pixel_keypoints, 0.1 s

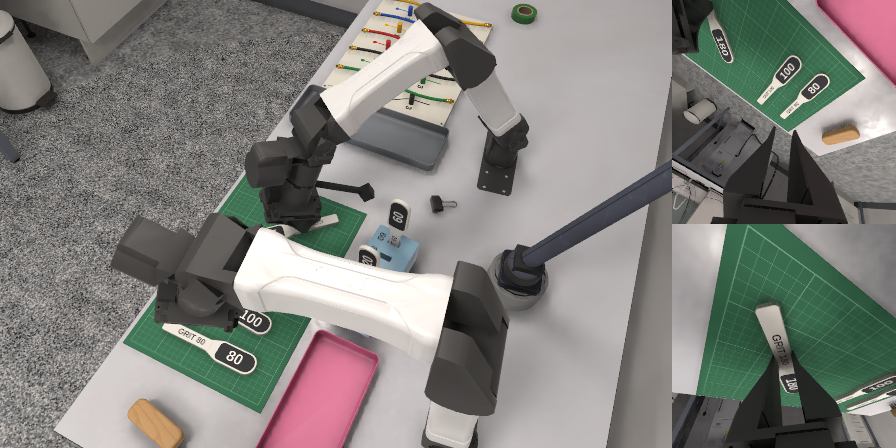R -61 1 982, -30 59 75, 28 80 -53, 19. L -151 114 715, -32 27 91, -5 95 -30, 22. Camera 836, 0 -55 -84

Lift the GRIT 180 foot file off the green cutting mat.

R484430490466485489470502494 L404598500390638502394593501
